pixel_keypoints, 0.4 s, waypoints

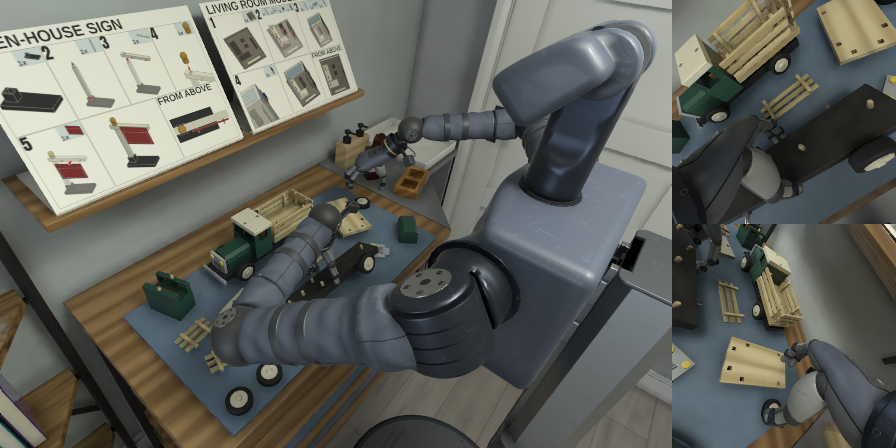R 91 -113 1214, -6 67 74, -100 0 -8, 75, tips 15 2 124, 24 92 125, 6 92 125, -10 40 66, -21 39 59. L -27 134 1023, 30 85 44, 67 14 -72, 65, tips 15 -7 124, 23 -87 125, 6 -87 125, -10 -43 56, -22 -42 51. Base. Camera 820, 5 -77 -63

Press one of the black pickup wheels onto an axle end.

R529397580542448560510441576t500500500i500500500m500500500r500500500l500500500 L484526470499588506480568486t503450486i498526496m500524494r500501500l501500500 B500500500
